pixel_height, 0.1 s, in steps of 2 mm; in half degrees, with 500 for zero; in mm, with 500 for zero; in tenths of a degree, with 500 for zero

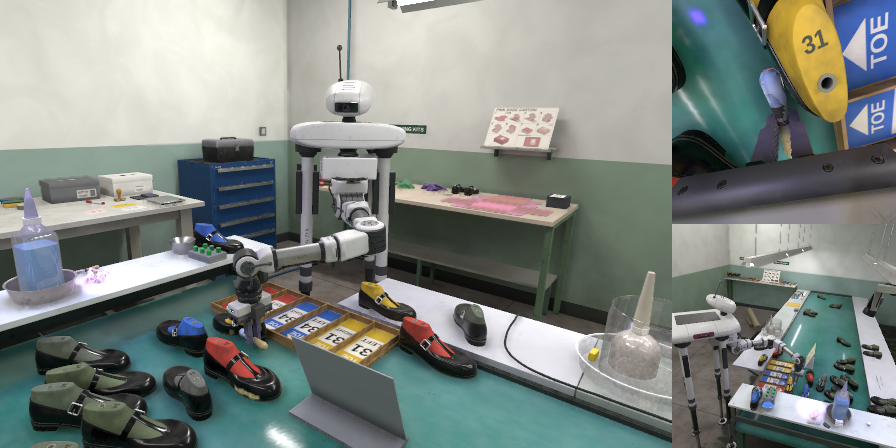R -217 593 1063, 5 100 5, 69 -7 72, 14. Base. Camera 1326, 0 24 97, 100 -2 0

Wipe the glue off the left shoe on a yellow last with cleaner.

R262339365501499498486 B500500500
